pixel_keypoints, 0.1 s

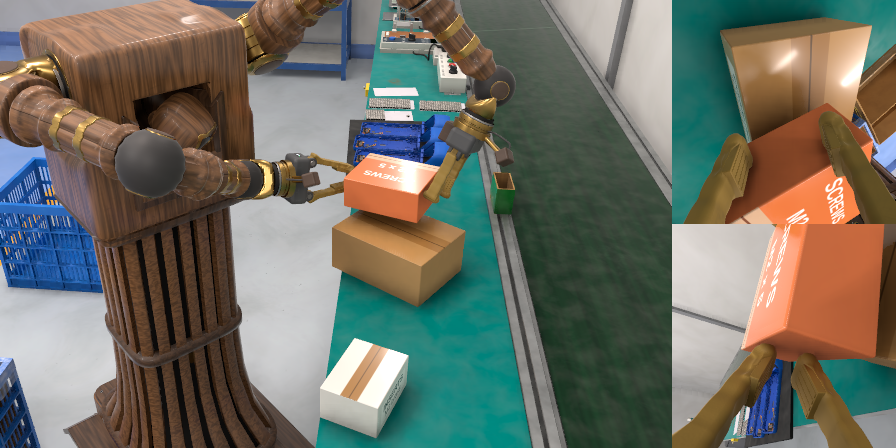R 18 -90 1330, 88 -5 47, -11 94 32, 15. L 190 -61 1272, -41 85 34, -43 15 -89, 56. Camera 772, 1 -85 -52

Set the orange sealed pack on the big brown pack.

R460440484521428477517458480 L636388459592475468609471463
